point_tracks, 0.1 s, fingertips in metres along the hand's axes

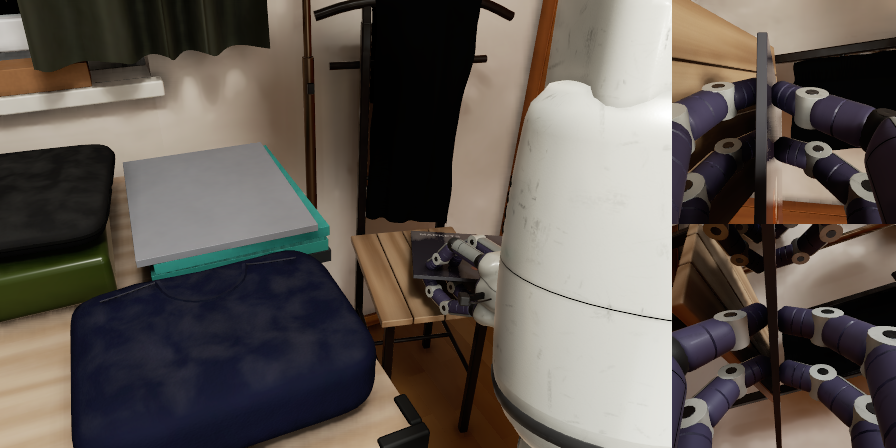R 415 84 1204, -94 -19 27, 11 -95 -28, 4, tips 29 -25 235, 29 4 223, -29 5 223, -29 -25 235. L 230 84 1167, -49 -23 84, 5 -97 -24, 2, tips 30 -2 226, 29 -30 236, -29 -28 236, -29 1 222. Camera 1238, 0 -85 -52
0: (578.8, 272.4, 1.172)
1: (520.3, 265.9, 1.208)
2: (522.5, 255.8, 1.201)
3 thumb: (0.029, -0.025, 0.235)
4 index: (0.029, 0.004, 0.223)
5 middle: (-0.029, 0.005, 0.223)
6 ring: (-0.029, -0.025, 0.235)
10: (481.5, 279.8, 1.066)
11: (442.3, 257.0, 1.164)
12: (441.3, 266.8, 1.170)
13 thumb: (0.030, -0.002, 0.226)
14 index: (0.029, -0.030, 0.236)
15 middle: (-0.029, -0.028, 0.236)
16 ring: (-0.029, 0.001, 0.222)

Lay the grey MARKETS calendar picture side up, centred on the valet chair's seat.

0: (578.0, 273.1, 1.175)
1: (519.8, 266.0, 1.210)
2: (521.6, 257.6, 1.205)
3 thumb: (0.029, -0.016, 0.231)
4 index: (0.029, -0.002, 0.220)
5 middle: (-0.029, -0.002, 0.220)
6 ring: (-0.029, -0.013, 0.231)
10: (481.3, 281.5, 1.069)
11: (442.2, 259.4, 1.168)
12: (441.4, 268.4, 1.173)
13 thumb: (0.029, -0.012, 0.220)
14 index: (0.029, -0.016, 0.232)
15 middle: (-0.029, -0.015, 0.232)
16 ring: (-0.029, -0.008, 0.217)
